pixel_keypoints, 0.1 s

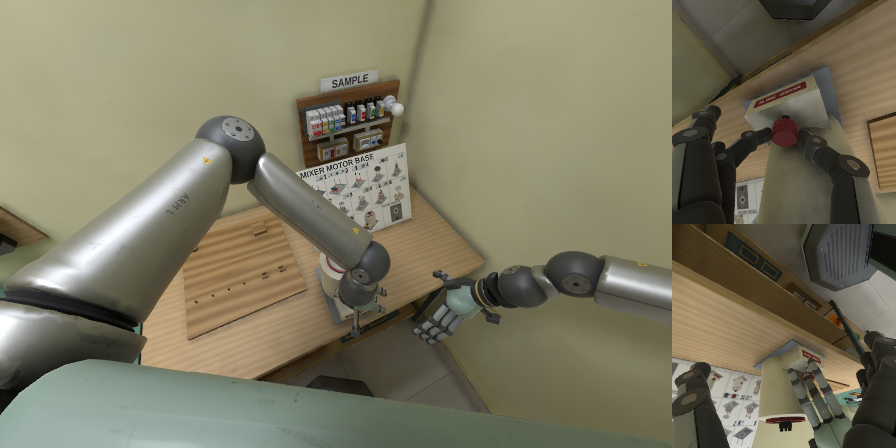R 248 210 627, -43 40 81, -42 70 -58, 126, tips 0 -91 135, 23 90 136, 0 90 136, -23 90 137. L 58 212 675, 6 39 92, -99 -12 12, 24, tips 0 22 144, 23 -77 146, 0 -19 146, -23 -78 145. Base. Head 7 51. Camera 1569, 0 -63 -78

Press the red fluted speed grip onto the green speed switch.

R631605500596582500586655500t500500500i500500500m500500500r500501500 L519602506514609504524610507t500482493i500501500m500527488r500500500 B500500500
